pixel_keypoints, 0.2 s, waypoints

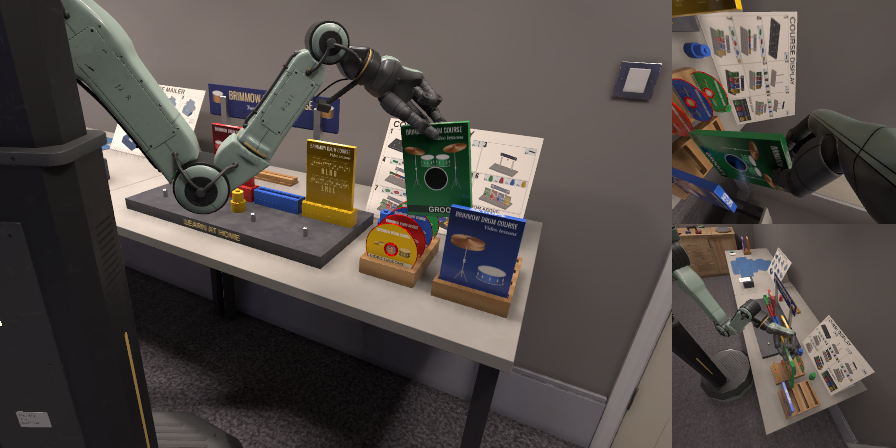R 190 -182 826, 67 73 -12, 51 -34 79, 9, tips 19 42 149, 31 69 150, 9 69 150, -14 52 67. Base. Camera 485, 4 -91 -41

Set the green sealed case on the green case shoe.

R498296562538345548543343538t502518494i498490496m499492496r500500500 B500500500
